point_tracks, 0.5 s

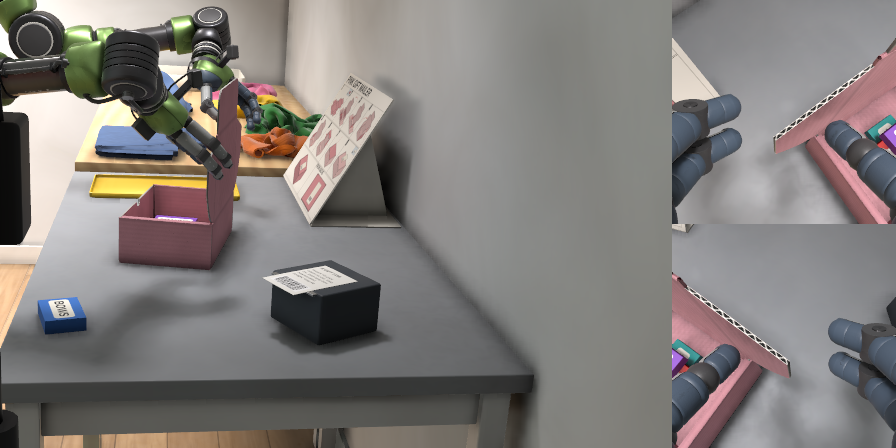R -199 -99 1380, 53 60 60, 58 26 -77, 54, tips 0 -36 146, 12 35 147, -12 35 147. L -188 -198 1710, 50 83 -22, -64 19 -74, 51, tips 0 34 145, 12 -34 147, -12 -34 147. Base. Camera 1284, 7 -96 -28
0: (157.6, 108.4, 1.308)
1: (196.7, 155.4, 1.409)
2: (219.1, 165.0, 1.351)
3: (0.000, -0.036, 0.146)
4: (0.012, 0.035, 0.147)
5: (-0.012, 0.035, 0.147)
10: (209.1, 71.8, 1.737)
11: (224.8, 123.1, 1.683)
12: (251.4, 119.2, 1.736)
13: (0.000, 0.034, 0.145)
14: (0.012, -0.034, 0.147)
15: (-0.012, -0.034, 0.147)
base: (0.000, 0.000, 0.000)

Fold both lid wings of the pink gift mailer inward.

0: (162.8, 111.3, 1.320)
1: (203.8, 158.8, 1.414)
2: (220.9, 166.2, 1.370)
3: (0.000, -0.027, 0.145)
4: (0.012, 0.026, 0.146)
5: (-0.012, 0.026, 0.147)
10: (210.5, 75.8, 1.727)
11: (229.2, 127.0, 1.679)
12: (250.3, 123.9, 1.721)
13: (0.000, 0.024, 0.144)
14: (0.012, -0.025, 0.146)
15: (-0.012, -0.025, 0.146)
